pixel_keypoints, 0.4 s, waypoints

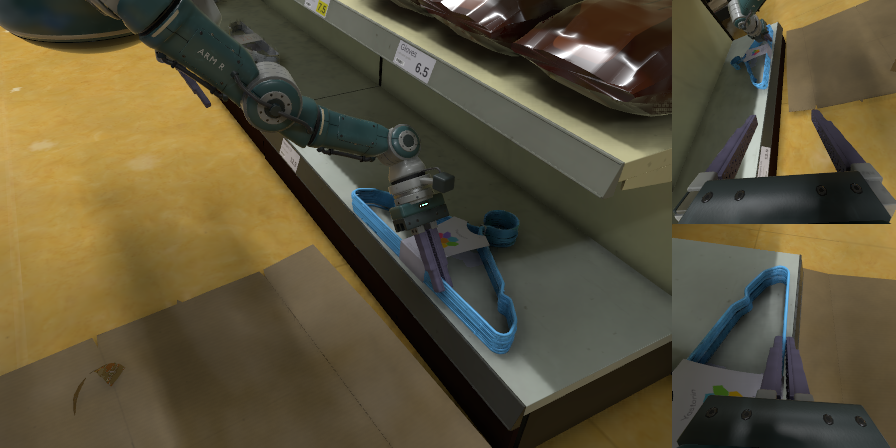R 168 94 889, 31 95 2, -88 29 -38, 4. L -217 -265 1101, 58 81 -7, -80 55 -25, 80. Camera 785, 0 -80 -60

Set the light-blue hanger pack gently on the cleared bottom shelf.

R581478499609582498599589500 L355226500
